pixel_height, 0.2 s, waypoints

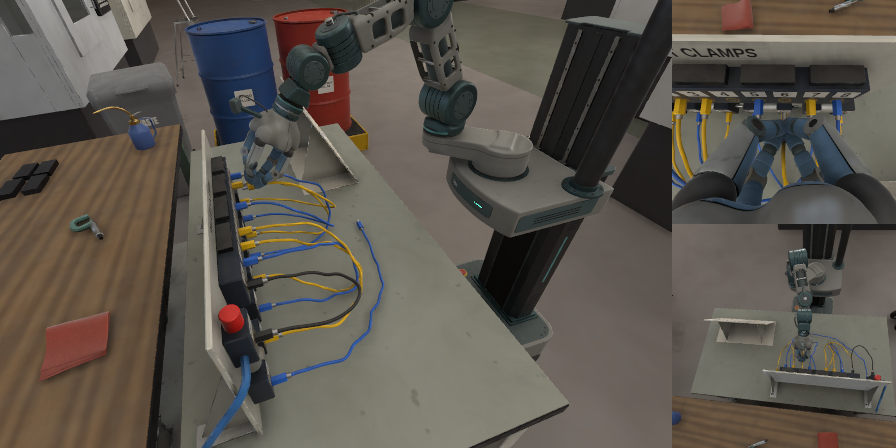R -210 393 641, -55 81 -18, 32 41 85, 1, tips 0 -6 157, 10 0 159, 0 14 160, -14 0 160. Base. Camera 632, -4 65 76, 100 6 0

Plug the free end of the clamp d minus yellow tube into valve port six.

R252181227500501502499t500527481i460500467m500456466r544500465 B500500500
